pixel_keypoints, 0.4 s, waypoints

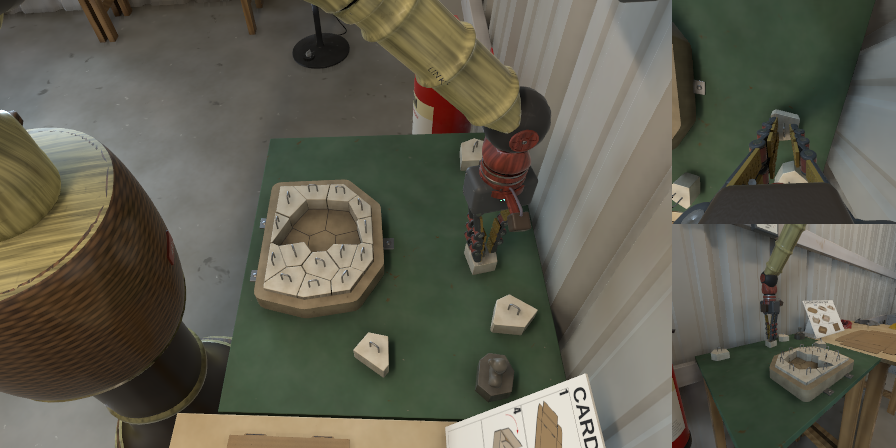R 252 34 855, 9 60 80, 98 -18 2, 18. Base. Camera 780, -9 -60 -80

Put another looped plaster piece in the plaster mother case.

R656463504640531504651528503 B500501500
